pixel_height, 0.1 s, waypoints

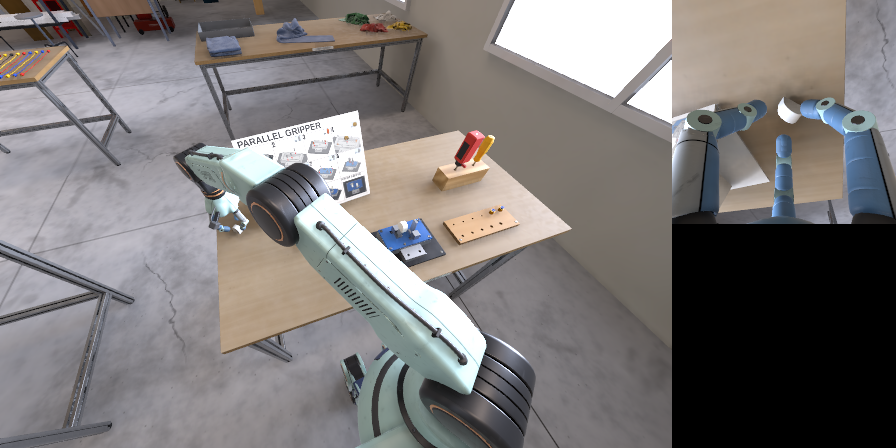R -336 606 435, -1 100 -1, -91 0 41, 40, tips 0 -28 146, 24 14 147, -25 14 147. Base. Camera 658, 0 81 58, 100 0 0

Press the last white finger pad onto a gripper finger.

R238227022500500500501i501500500m499500500 B500500500
